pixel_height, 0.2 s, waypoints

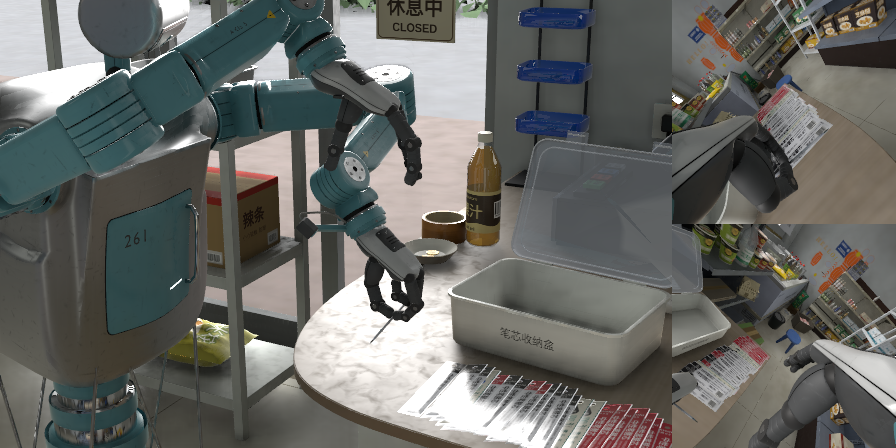R 39 327 1240, 0 100 0, 87 0 -50, 96, tips 15 -12 123, 21 106 124, 4 106 125. L 75 592 1362, 0 100 -1, -82 1 57, 0, tips 18 -38 106, 19 -52 107, 7 -44 65. Camera 678, -1 31 95, 100 2 0

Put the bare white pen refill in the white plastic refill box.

R371166350 L395318088500500500500t501498498i501502498m500500500
